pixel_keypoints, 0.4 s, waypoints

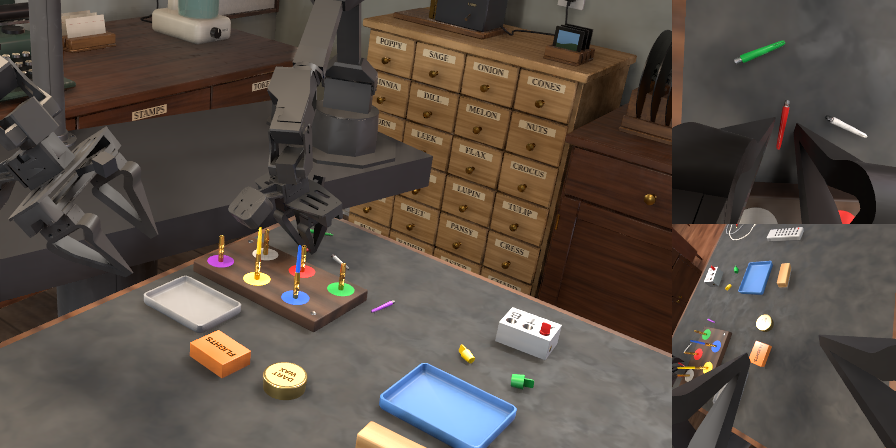R -202 23 837, 56 74 36, -18 53 -83, 66. L -45 33 1298, 10 81 58, 70 36 -62, 19. Camera 597, 10 -90 -42

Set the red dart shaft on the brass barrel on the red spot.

R214394500313499500280571500 L459433500474534505464526496
